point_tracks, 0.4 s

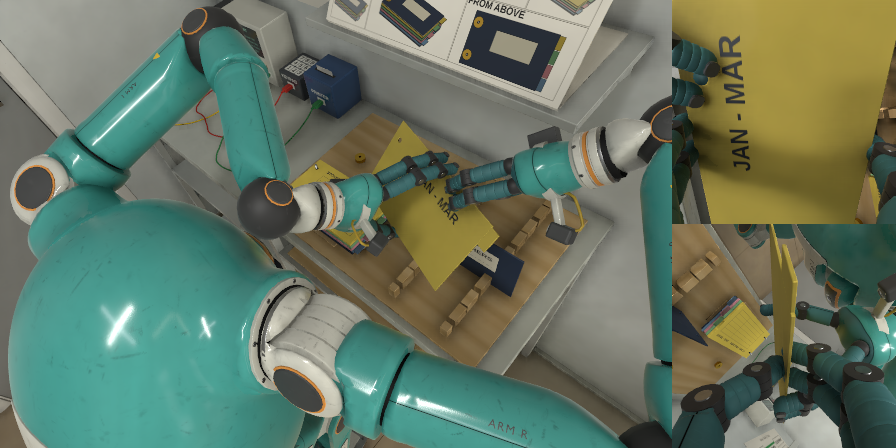R 162 -36 562, -65 20 73, -75 -1 -66, 0, tips 0 -6 144, 12 7 146, -12 7 146. L 117 -33 626, 83 -6 55, -38 66 65, 126, tips 0 69 147, 12 -74 146, -12 -73 146. Base. Camera 786, -16 -57 -81
0: (553.0, 168.9, 0.474)
1: (463.4, 195.7, 0.569)
2: (454.8, 194.9, 0.556)
3: (0.000, -0.006, 0.144)
4: (0.012, 0.007, 0.146)
5: (-0.012, 0.007, 0.146)
10: (348.2, 203.5, 0.560)
11: (391.9, 232.7, 0.673)
12: (442.4, 162.8, 0.579)
13: (0.000, 0.069, 0.147)
14: (0.012, -0.074, 0.146)
15: (-0.012, -0.073, 0.146)
base: (0.000, 0.000, 0.000)

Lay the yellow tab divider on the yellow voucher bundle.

0: (554.1, 169.1, 0.473)
1: (464.4, 195.6, 0.569)
2: (454.9, 194.8, 0.554)
3: (0.000, -0.010, 0.144)
4: (0.012, 0.011, 0.146)
5: (-0.012, 0.011, 0.146)
10: (348.5, 203.7, 0.560)
11: (394.0, 230.0, 0.669)
12: (439.8, 167.2, 0.584)
13: (0.000, 0.063, 0.148)
14: (0.012, -0.065, 0.149)
15: (-0.012, -0.065, 0.148)
